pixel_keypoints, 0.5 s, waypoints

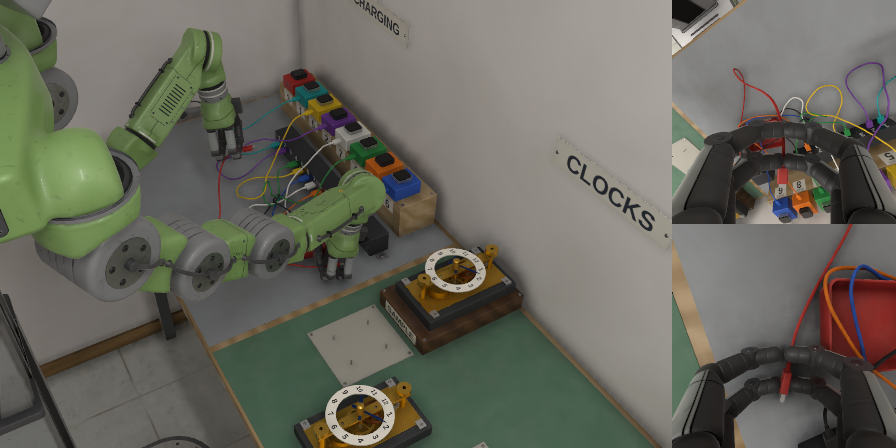R -20 98 1608, -28 64 72, -26 -77 59, 2, tips 18 -9 131, 18 8 130, -18 13 131, -18 -11 131. L -226 -152 1586, 14 73 67, 0 -68 74, 0, tips 19 4 131, 18 -4 131, -18 -7 130, -18 7 130. Base. Camera 1966, -1 -74 -68

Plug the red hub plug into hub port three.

R507515495493573495492566493t500502498i500495498m500497498r500504497 L382325500396391500395399500t500477479i500535464m500532469r500469470 B500500500
